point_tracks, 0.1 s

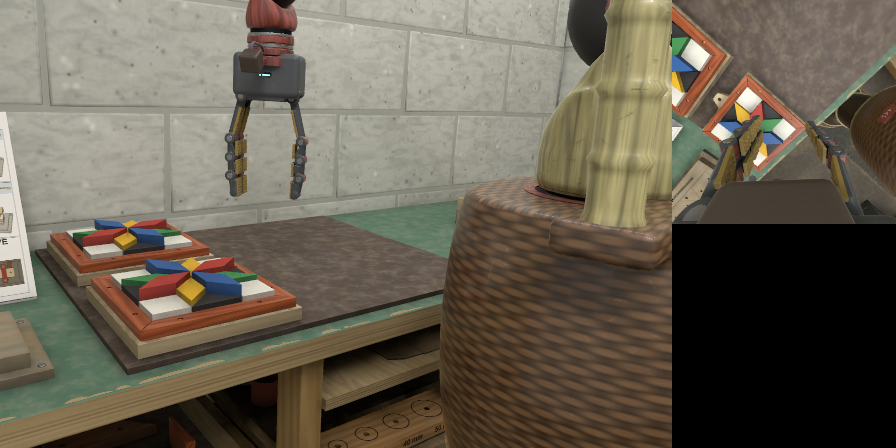R -99 -58 815, -5 97 22, 99 8 -12, 70. Base. Camera 1186, 5 -97 -23
0: (268.2, 97.0, 0.788)
1: (235.6, 180.2, 0.820)
2: (296.6, 184.9, 0.809)
base: (0.000, 0.000, 0.000)

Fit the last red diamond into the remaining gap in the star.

0: (299.5, 98.9, 0.818)
1: (267.5, 179.2, 0.851)
2: (326.7, 183.3, 0.840)
